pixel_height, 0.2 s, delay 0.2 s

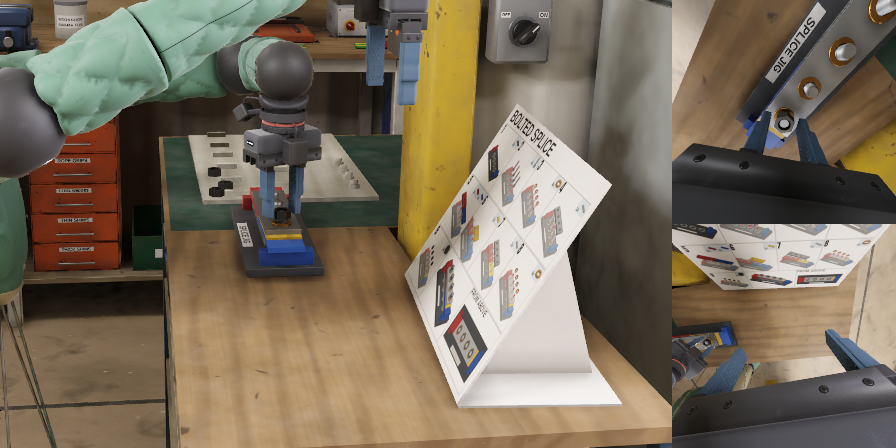R 73 249 1338, 0 100 0, 28 0 -96, 110. L -68 495 1625, -1 100 0, 82 0 57, 36. Camera 581, 1 30 95, 100 -3 0

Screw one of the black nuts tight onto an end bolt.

R389084332500500500500 L280207086500405499500
